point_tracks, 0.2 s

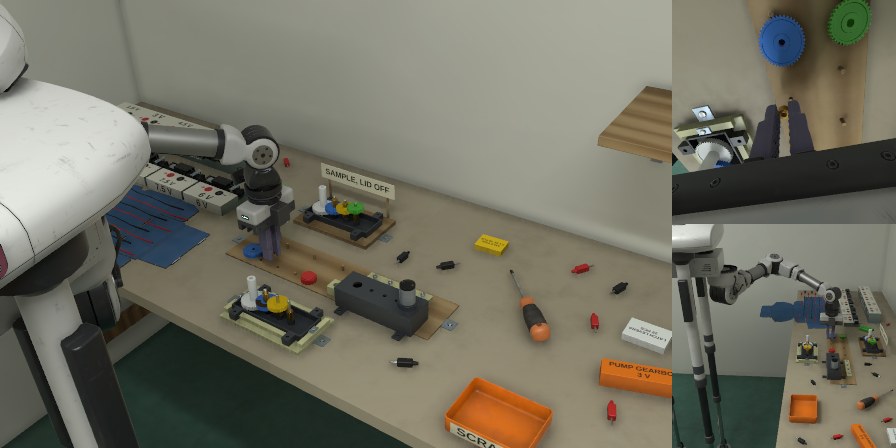R -124 52 1481, 6 85 53, 60 -46 66, 11. Camera 892, -6 -84 -55
0: (263.8, 196.4, 1.418)
1: (265.5, 253.9, 1.471)
2: (276.0, 246.2, 1.491)

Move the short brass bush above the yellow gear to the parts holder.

0: (261.4, 197.5, 1.440)
1: (263.7, 253.5, 1.495)
2: (273.2, 246.5, 1.514)
